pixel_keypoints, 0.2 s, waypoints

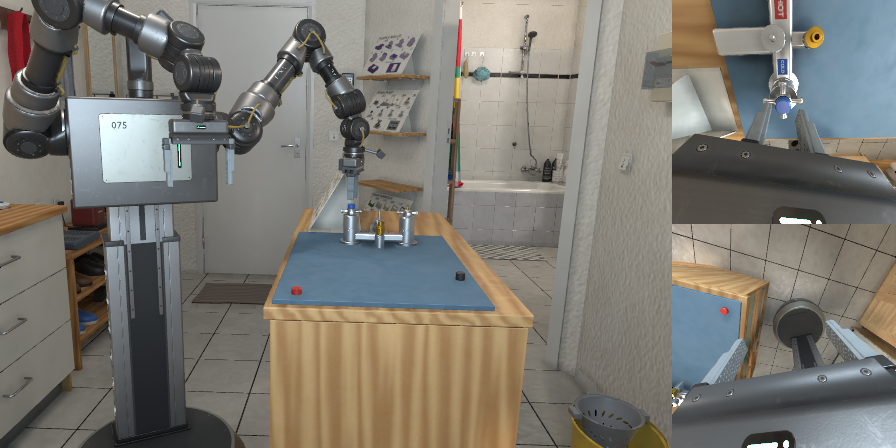R -279 -91 1090, -3 98 21, -90 7 -44, 110. L 52 -92 1692, -3 98 21, -27 20 -94, 35. Base. Camera 1292, 3 -98 -21

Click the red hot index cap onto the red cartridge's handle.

R363344500 L517399500513457500517453500 B500500475
